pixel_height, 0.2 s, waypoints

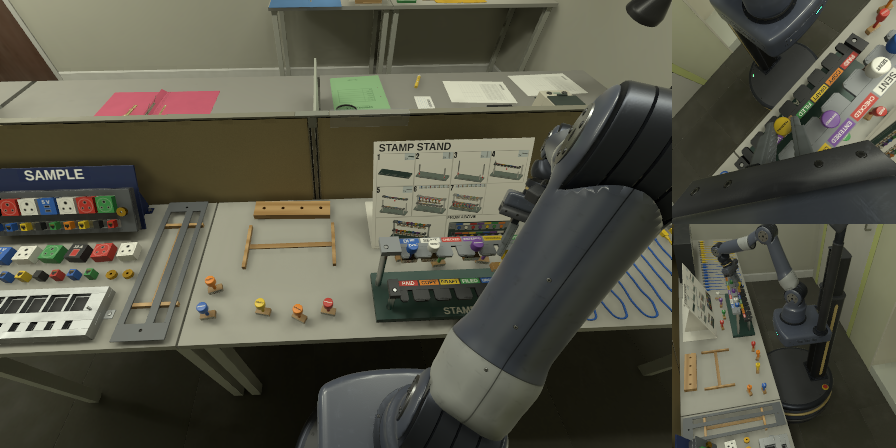R 361 515 354, -25 86 -44, -87 0 50, 22. Head -3 50. Camera 717, 0 77 64, 100 0 0

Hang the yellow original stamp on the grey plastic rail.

R509251201500500500478 E499500
